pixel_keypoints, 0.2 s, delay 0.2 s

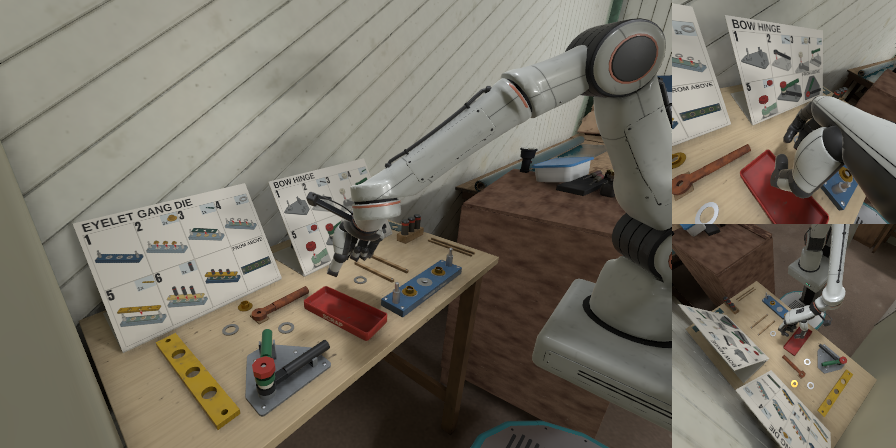R -4 106 859, -33 83 46, 22 -41 89, 12, tips 24 43 154, 25 91 156, 9 62 105, -14 57 94, -30 55 85. Base. Camera 546, -2 -92 -39

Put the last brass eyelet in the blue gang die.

R473504501457567500459560492t500500500i500500500m500500500r500500500l500500500
